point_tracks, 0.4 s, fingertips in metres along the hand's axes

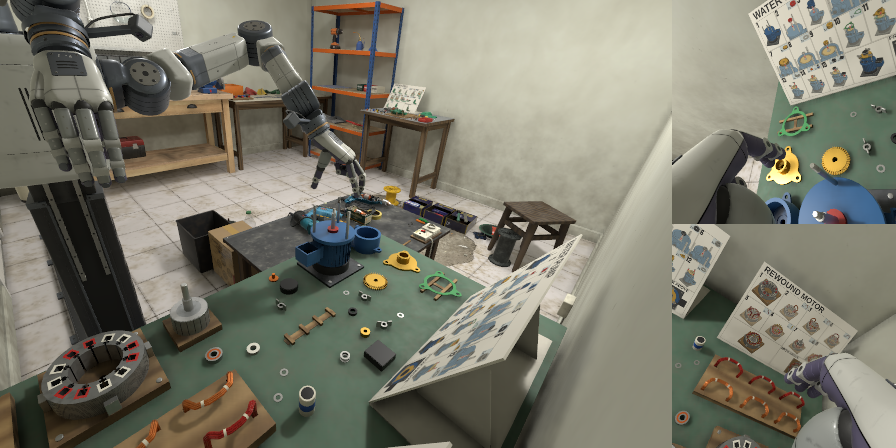R -318 -87 433, -6 88 48, 59 41 -69, 96, tips 15 -12 123, 21 106 124, 4 106 125, -13 107 122, -28 104 102. L 0 -91 782, -7 88 48, -96 -19 20, 96, tips 15 11 124, 24 -105 125, 6 -105 125, -10 -40 66, -22 -39 60. Base. Camera 537, 6 -88 -48
0: (80.0, 65.2, 0.376)
1: (105.5, 150.6, 0.473)
2: (112.6, 173.5, 0.393)
3 thumb: (0.015, -0.012, 0.123)
4 index: (0.021, 0.106, 0.124)
5 middle: (0.004, 0.106, 0.125)
6 ring: (-0.013, 0.107, 0.122)
7 little: (-0.028, 0.104, 0.102)
10: (338.5, 139.6, 0.725)
11: (313.3, 183.5, 0.794)
12: (357.2, 190.9, 0.770)
13 thumb: (0.015, 0.011, 0.124)
14 index: (0.024, -0.105, 0.125)
15 middle: (0.006, -0.105, 0.125)
16 ring: (-0.010, -0.040, 0.066)
17 little: (-0.022, -0.039, 0.060)
base: (0.000, 0.000, 0.000)

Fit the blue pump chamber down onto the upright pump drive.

0: (79.6, 65.1, 0.375)
1: (105.2, 150.6, 0.473)
2: (112.3, 173.5, 0.392)
10: (338.4, 139.7, 0.725)
11: (313.2, 183.5, 0.794)
12: (357.1, 191.0, 0.770)
14 index: (0.023, -0.104, 0.125)
16 ring: (-0.010, -0.039, 0.066)
17 little: (-0.021, -0.038, 0.060)
base: (0.040, 0.005, -0.004)
